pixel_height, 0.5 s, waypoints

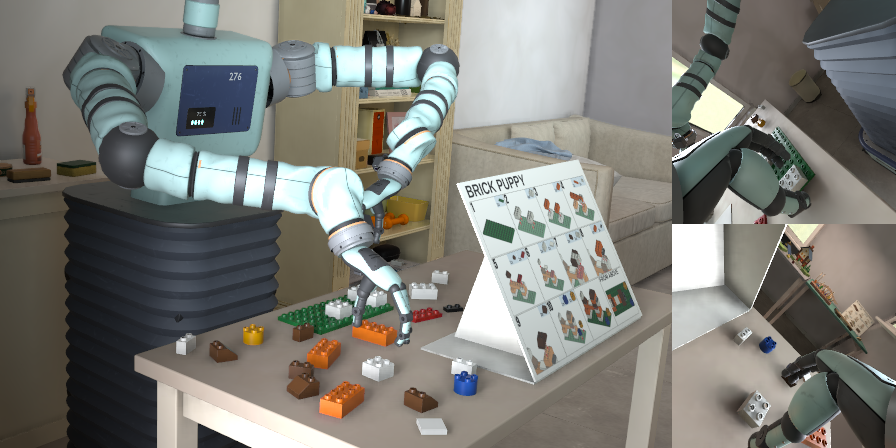R 81 398 1139, -1 100 -1, 72 0 -69, 72, tips 13 -3 104, 17 81 106, 3 81 105. L 73 364 1525, 0 100 0, 69 0 72, 42, tips 13 -12 105, 18 -67 106, 4 -67 106. Base. Camera 467, 1 22 98, 100 -5 0

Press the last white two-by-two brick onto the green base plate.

R380328068500501500500t500500500i500500500m500500500 L365239103t500500500i500500500m500500500 B500500500
